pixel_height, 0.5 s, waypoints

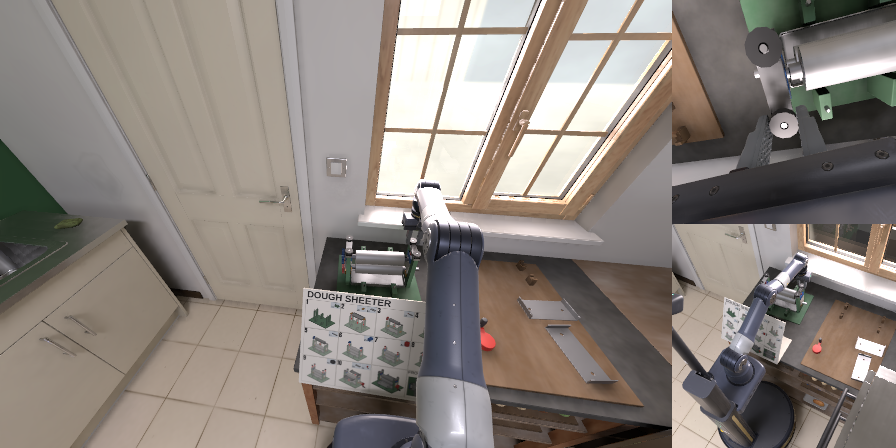R 304 595 656, 0 100 0, -100 0 0, 29. Base. Camera 798, 0 61 79, 100 0 0

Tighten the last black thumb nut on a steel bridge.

R412240203500498500515 B500500500
